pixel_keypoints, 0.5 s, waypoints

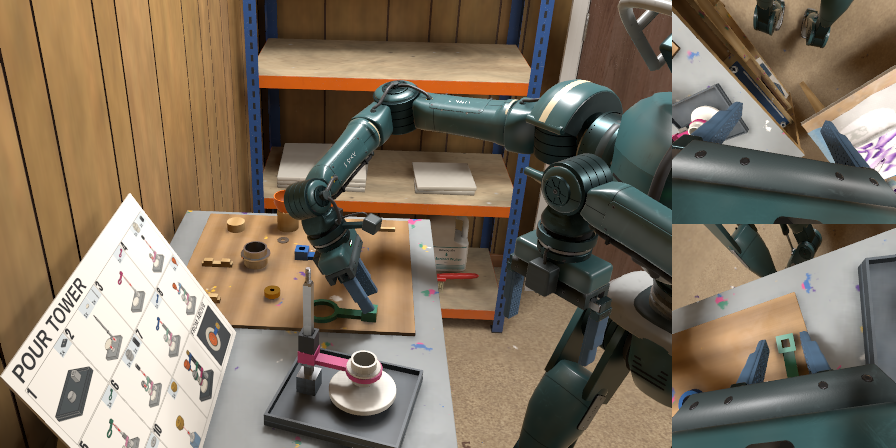R 55 126 1220, 49 80 36, -15 48 -86, 44. L 272 137 907, -1 87 49, 60 40 -70, 110. Base. Camera 754, 1 -87 -49

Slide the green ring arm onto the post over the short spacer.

R497545511533609510529642510 L725538500 B500500500
